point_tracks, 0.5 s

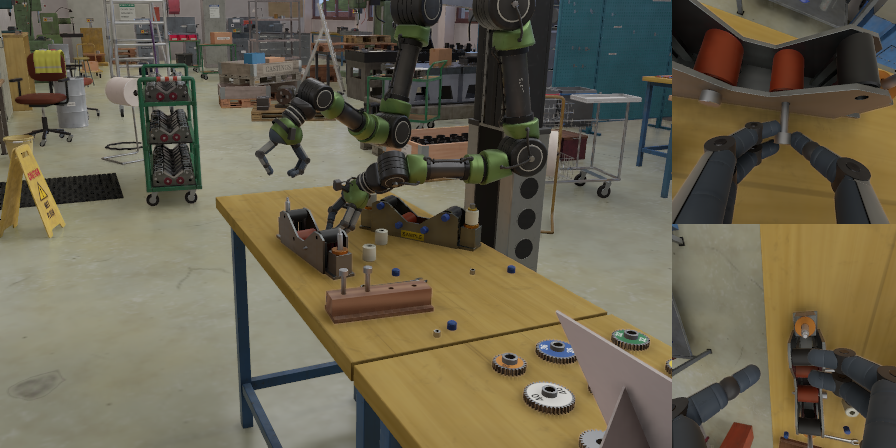R -147 -128 1771, -14 97 19, 88 3 47, 45, tips 0 -31 129, 12 31 131, -12 30 131. L -10 17 1765, -54 83 15, -45 -43 78, 9, tips 0 14 145, 12 -12 146, -12 -12 146. Base. Camera 595, 0 -95 -30
0: (285.4, 130.0, 1.748)
1: (268.4, 174.1, 1.756)
2: (290.8, 175.8, 1.786)
3: (0.000, -0.031, 0.129)
4: (0.012, 0.031, 0.131)
5: (-0.012, 0.030, 0.131)
10: (356.0, 191.6, 1.747)
11: (328.9, 227.0, 1.776)
12: (333.9, 231.8, 1.753)
13: (0.000, 0.014, 0.145)
14: (0.012, -0.012, 0.146)
15: (-0.012, -0.012, 0.146)
base: (0.000, 0.000, 0.000)

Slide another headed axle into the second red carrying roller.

0: (285.5, 130.0, 1.748)
1: (268.4, 174.1, 1.756)
2: (290.9, 175.8, 1.786)
4: (0.012, 0.030, 0.131)
10: (349.0, 191.9, 1.738)
11: (322.7, 228.2, 1.763)
12: (326.0, 231.6, 1.748)
13: (0.000, 0.005, 0.142)
14: (0.012, -0.003, 0.142)
15: (-0.012, -0.004, 0.143)
